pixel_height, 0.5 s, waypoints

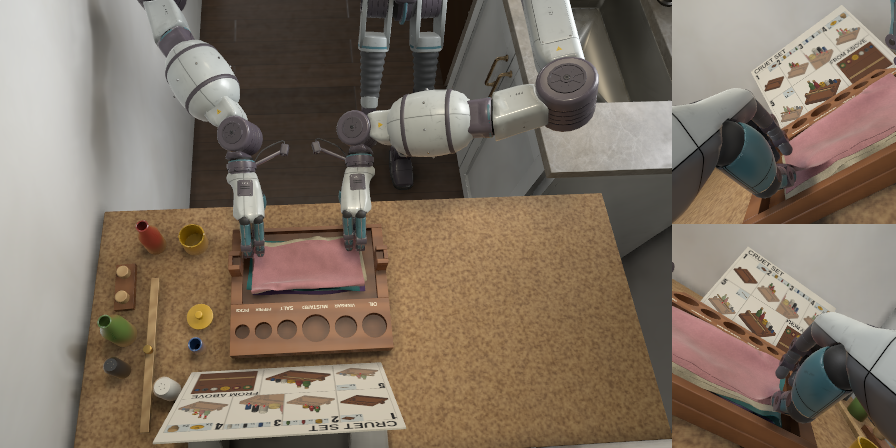R -146 1148 455, 5 84 -54, 5 -54 -84, 18, tips 21 38 153, 30 77 154, 6 77 155. L 75 1149 473, 3 84 -54, -4 54 84, 17, tips 21 -39 153, 30 -77 155, 6 -77 154. Base. Camera 1214, 3 91 41, 100 -3 0

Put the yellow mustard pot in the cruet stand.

R255217111525500502501t500500501i500500500m500500500 L351212111525500501501t500500500i500501500m500500500 B500500500
